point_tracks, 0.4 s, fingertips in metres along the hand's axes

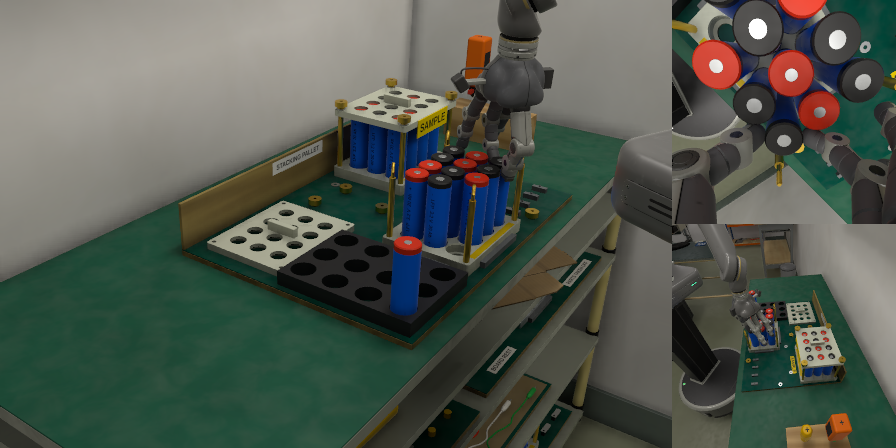R 271 -106 1271, -3 87 48, -23 -48 85, 35, tips 0 -30 176, 30 94 176, 0 28 178, -30 108 170. Base. Camera 623, 2 -89 -45
0: (510.5, 88.4, 1.213)
1: (507.3, 165.5, 1.248)
2: (493.6, 151.9, 1.295)
3 thumb: (0.000, -0.030, 0.176)
4 index: (0.030, 0.094, 0.176)
5 middle: (0.000, 0.028, 0.178)
6 ring: (-0.030, 0.108, 0.170)
base: (0.000, 0.000, 0.000)

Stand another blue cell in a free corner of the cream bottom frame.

0: (510.7, 85.7, 1.211)
1: (508.6, 164.0, 1.242)
2: (492.9, 148.5, 1.295)
3 thumb: (0.000, -0.034, 0.175)
4 index: (0.030, 0.103, 0.172)
5 middle: (0.000, 0.032, 0.178)
6 ring: (-0.030, 0.113, 0.167)
